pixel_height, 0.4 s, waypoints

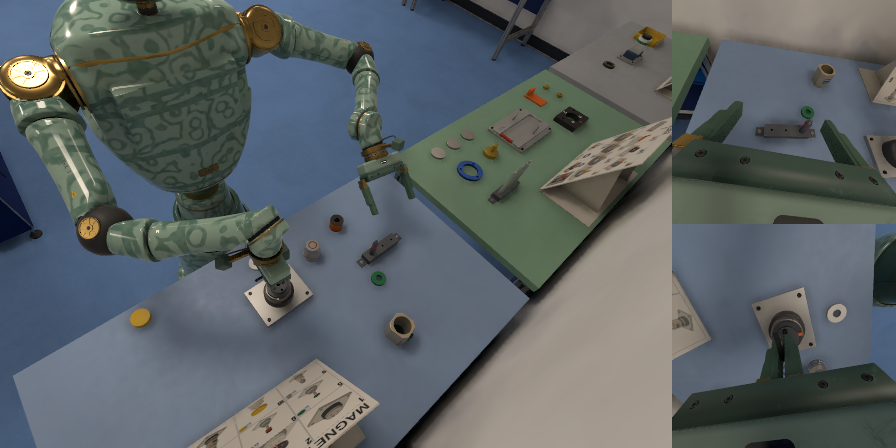R -75 732 339, 0 100 0, -58 0 81, 4. L 224 695 557, 42 57 -71, -86 0 -51, 110. Base. Camera 855, 9 82 56, 99 -10 0

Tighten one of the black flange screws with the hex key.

R269278124501502499526 L392201160 B500500500
